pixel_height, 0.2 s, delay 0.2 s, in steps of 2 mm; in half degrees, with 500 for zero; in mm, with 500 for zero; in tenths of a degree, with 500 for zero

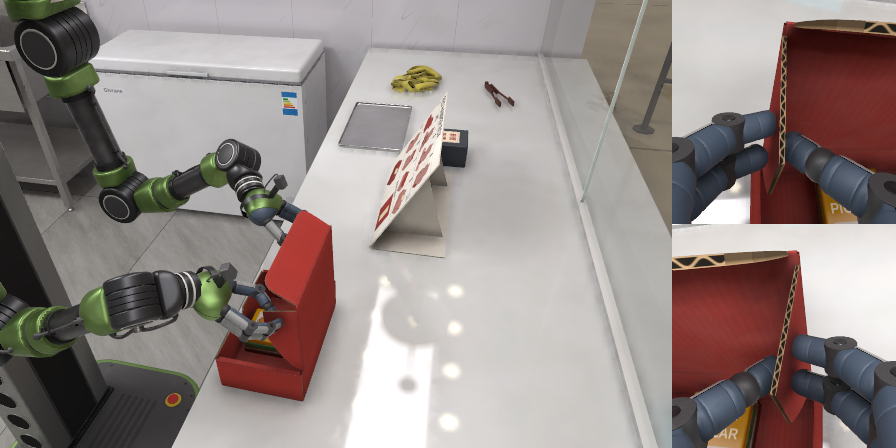R -117 670 631, 85 52 -3, -8 7 -99, 2, tips 0 -7 141, 12 13 145, -12 11 144. L -68 671 849, 78 52 -34, -35 -8 -93, 3, tips 0 5 141, 12 -12 145, -12 -16 144. Base. Camera 1661, -1 60 80, 100 1 0

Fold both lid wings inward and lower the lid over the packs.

R273319495500497500498t500503499i500491498m500496499 L307240495500503500497t500497499i500509498m500503500 B500500500
